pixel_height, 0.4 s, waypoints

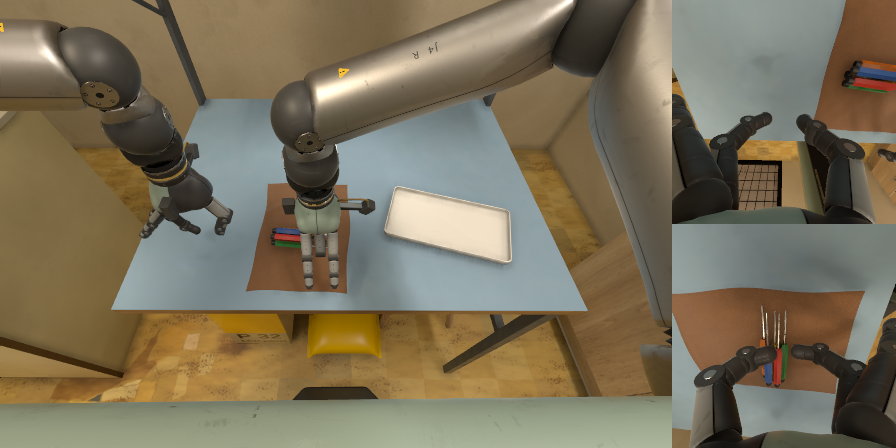R -27 517 330, 3 99 10, 3 10 -99, 14, tips 0 -17 129, 23 103 129, 0 15 130, -23 102 129. L -244 475 321, 1 100 0, 100 -1 -3, 28, tips 0 24 145, 23 -103 129, 0 -22 147, -23 -103 129. Base. Camera 575, 0 82 57, 100 0 0

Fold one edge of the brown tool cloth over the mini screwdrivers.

R325242090499458497499t500500500i500499501m500500500r500500500 L205227101500500500501t500500500i500500500m500500499r500500500 B500500500
